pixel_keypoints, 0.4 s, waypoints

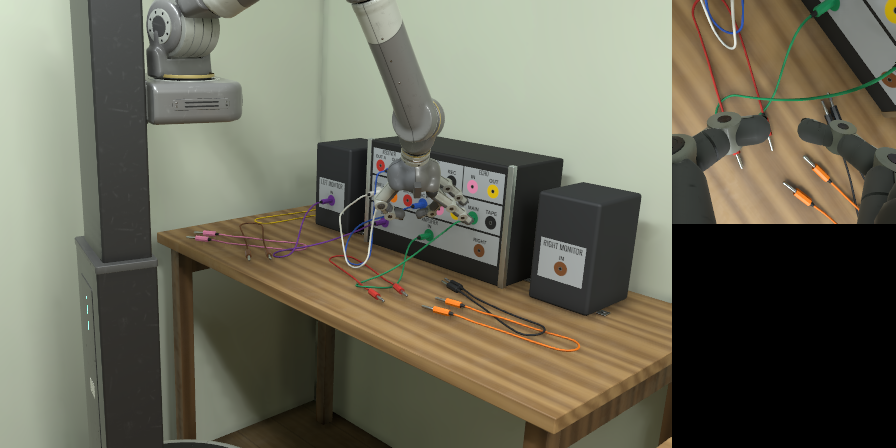R 167 -17 1665, 1 69 73, 100 -4 2, 23, tips 0 -24 158, 30 124 157, 0 22 160, -30 125 156. Camera 599, 3 -96 -27

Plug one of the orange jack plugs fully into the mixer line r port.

R618493456596561444615554456t500500500i500500500m500500500r500501500
